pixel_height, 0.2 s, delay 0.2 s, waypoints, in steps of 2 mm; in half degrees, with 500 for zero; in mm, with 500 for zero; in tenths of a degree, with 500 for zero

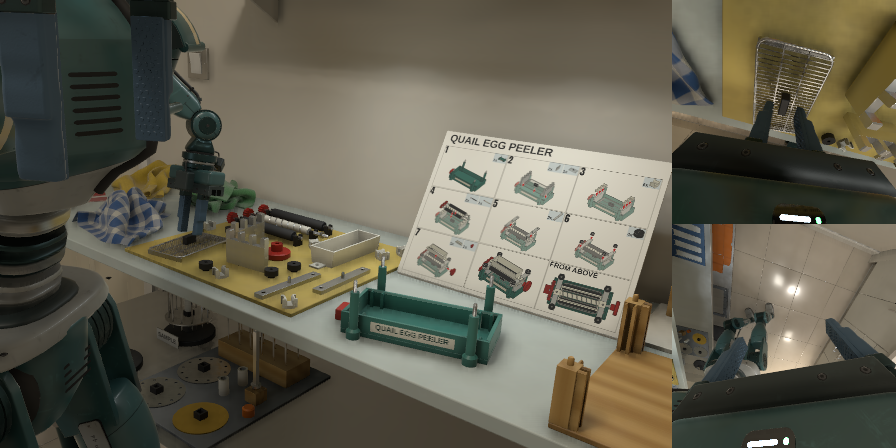R -123 61 358, 0 100 0, -16 0 -99, 110. L -280 401 1283, -11 98 -18, 85 0 -52, 30. Base. Camera 1304, 1 28 96, 100 -4 0

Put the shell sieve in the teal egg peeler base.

R105134621 L190233445501500499500 B500500500
